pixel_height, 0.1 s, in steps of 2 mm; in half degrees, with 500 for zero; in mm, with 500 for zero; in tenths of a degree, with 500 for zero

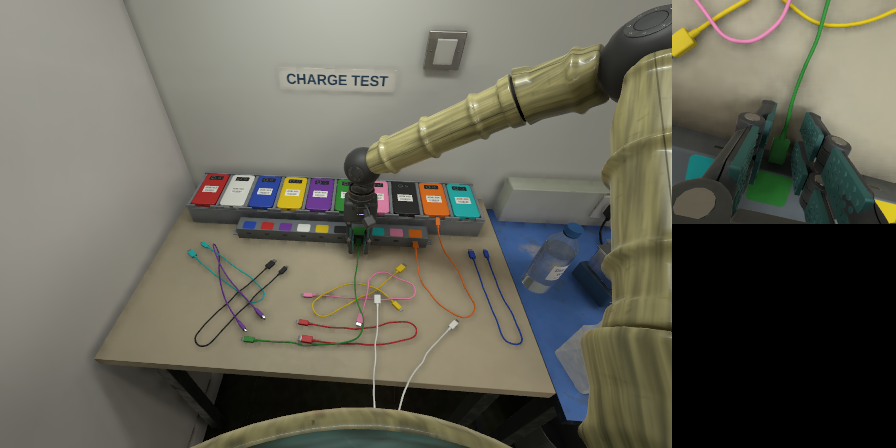R 61 657 589, 0 99 -12, -100 1 7, 27. Base. Camera 1495, 0 70 71, 100 0 0

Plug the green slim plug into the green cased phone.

R358240423 B500500500
